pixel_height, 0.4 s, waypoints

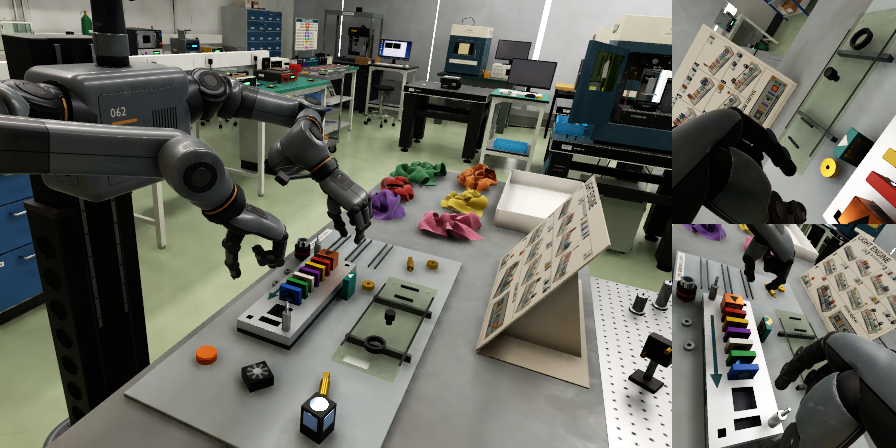R -104 386 682, -6 99 10, 89 1 46, 32, tips 17 13 123, 26 79 125, 6 44 74, -13 40 67. L 65 422 916, 21 96 17, -80 7 60, 13, tips 17 -26 124, 25 -67 125, 6 -44 75, -13 -40 67. Base. Camera 545, 3 40 92, 100 -7 0

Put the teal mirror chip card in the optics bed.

R206282186491446491500t500500500i500500500m500500500r500500500 L349259093509450491501t500501500i499500500m500500500r500500500 B500500500
